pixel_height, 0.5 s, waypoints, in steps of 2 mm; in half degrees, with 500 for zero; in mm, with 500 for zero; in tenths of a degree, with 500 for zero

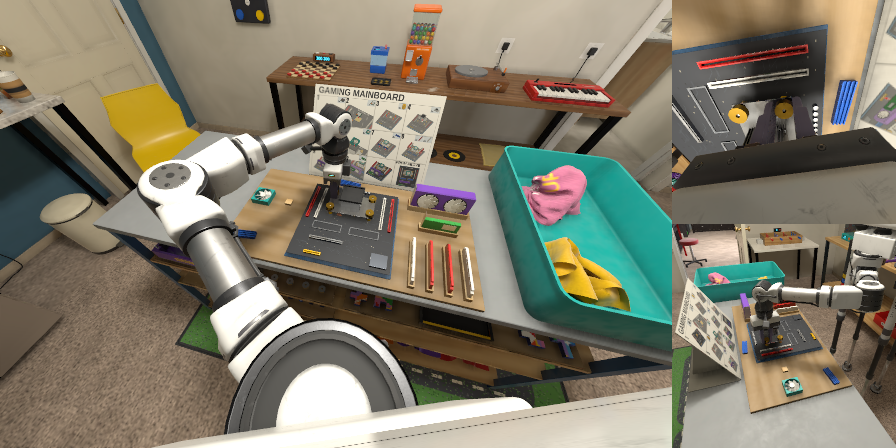R -4 484 530, -1 100 0, 16 0 99, 24. Base. Camera 1369, 0 77 63, 100 0 0

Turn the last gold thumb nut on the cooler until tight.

R334190442499618500515 B500500500
